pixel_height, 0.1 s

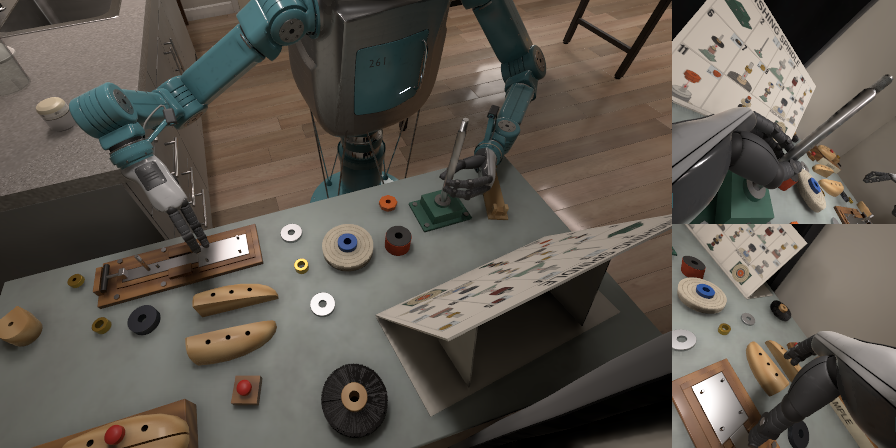R -301 505 394, 1 100 0, 60 -1 -80, 96, tips 15 -12 123, 21 106 124, 4 106 125. L 210 557 526, -96 -1 -27, -27 -3 96, 8, tips 20 -36 123, 25 -59 124, 5 -59 125. Base. Camera 661, -4 80 60, 100 5 0

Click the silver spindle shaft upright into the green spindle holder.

R188223156500500500500t500500500 L447185089502499499492t499471486i496516493m500515492 B500500500
